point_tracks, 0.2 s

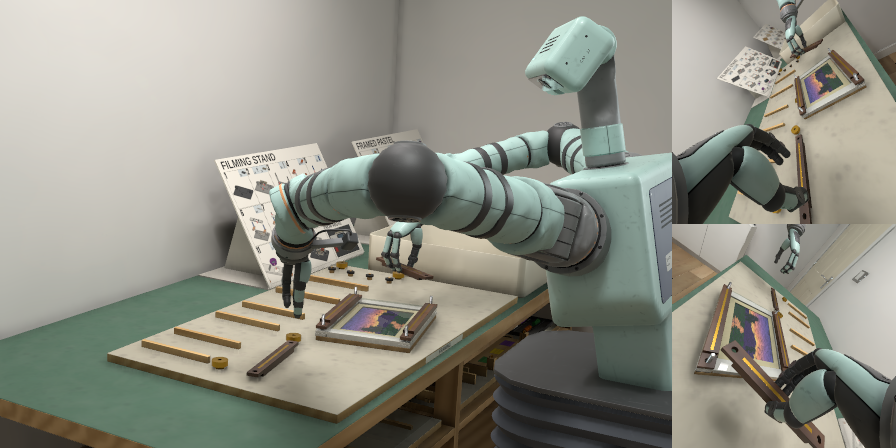R 133 83 1890, -4 98 19, -85 7 -53, 15, tips 13 24 104, 18 52 105, 3 52 105. L -63 126 1484, -3 98 20, 17 21 -96, 41, tips 13 -12 104, 18 -66 105, 3 -66 105. Base. Camera 560, 4 -98 -20
0: (405.1, 205.3, 1.867)
1: (409.3, 264.2, 1.899)
2: (394.8, 265.9, 1.880)
3: (0.013, 0.024, 0.104)
4: (0.018, 0.052, 0.105)
5: (0.003, 0.052, 0.105)
10: (296.6, 228.7, 1.459)
11: (297.2, 310.0, 1.454)
12: (292.1, 298.6, 1.513)
13: (0.013, -0.012, 0.104)
14: (0.018, -0.066, 0.105)
15: (0.003, -0.066, 0.105)
base: (0.000, 0.000, 0.000)

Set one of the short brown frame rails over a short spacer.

0: (402.7, 206.6, 1.851)
1: (403.3, 266.1, 1.882)
2: (396.2, 267.6, 1.867)
3: (0.014, 0.035, 0.101)
4: (0.018, 0.045, 0.103)
5: (0.003, 0.047, 0.103)
10: (296.7, 228.6, 1.459)
11: (297.3, 309.9, 1.454)
12: (292.2, 298.5, 1.513)
13: (0.013, -0.013, 0.104)
